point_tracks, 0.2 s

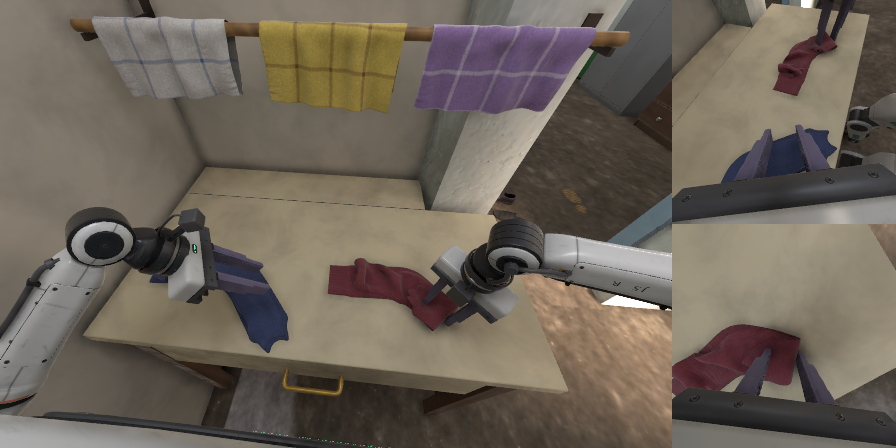R 229 187 554, -7 60 80, 63 65 -44, 48. L -159 109 516, 52 37 77, 41 69 -60, 44. Base. Head 6 49. Camera 1338, 0 -66 -75
0: (465.1, 286.0, 0.459)
1: (426.8, 295.9, 0.569)
2: (451.9, 320.7, 0.540)
10: (202.5, 262.0, 0.423)
11: (260.6, 289.7, 0.496)
12: (253.8, 264.3, 0.535)
base: (0.000, 0.000, 0.000)
head: (0.099, 0.850)

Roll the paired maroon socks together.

0: (462.2, 284.6, 0.462)
1: (428.9, 298.7, 0.567)
2: (445.0, 314.6, 0.548)
10: (202.6, 261.9, 0.424)
11: (260.6, 289.6, 0.497)
12: (253.8, 264.2, 0.535)
